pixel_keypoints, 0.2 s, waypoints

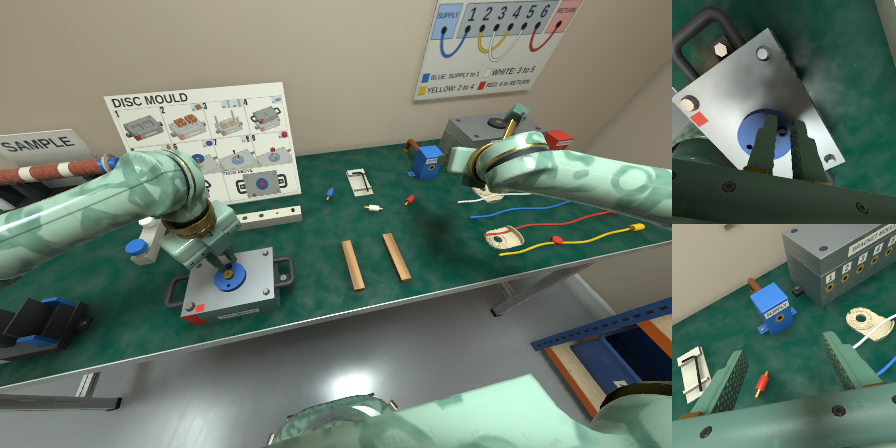R 289 -142 520, 15 -27 95, 98 16 -11, 77. L -224 76 454, 0 63 78, 54 -65 53, 16. Base. Head -12 51. Camera 487, 0 -63 -78

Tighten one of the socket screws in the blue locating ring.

R647409500601403500644412501 L363498505395551490385557517 B500500500 E503501
